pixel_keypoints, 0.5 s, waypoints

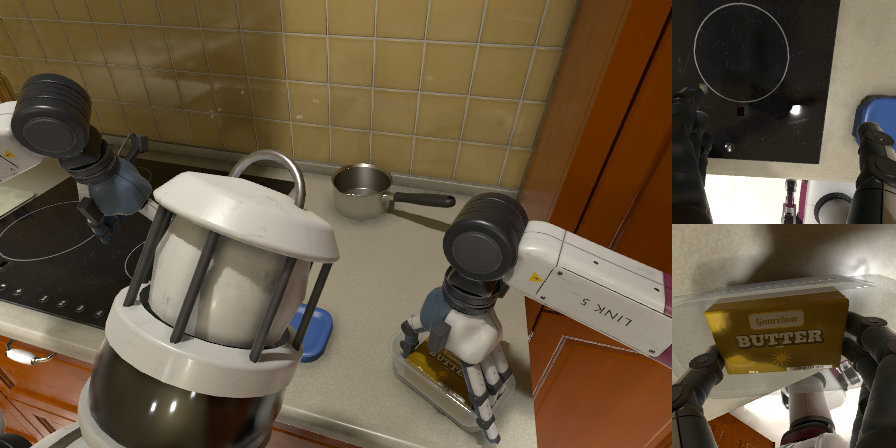R 144 205 541, -4 83 56, 69 43 -58, 95, tips 0 -59 145, 23 53 147, 0 53 147, -23 85 143. L -297 14 644, 10 59 80, 96 17 -24, 126, tips 0 76 145, 23 -74 147, 0 -74 147, -23 -74 147. Camera 1436, -2 -80 -60

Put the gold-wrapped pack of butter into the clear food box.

R631607542584668528646735548t500517501i500487500m500484500r500504498 L274436500354524500278501500
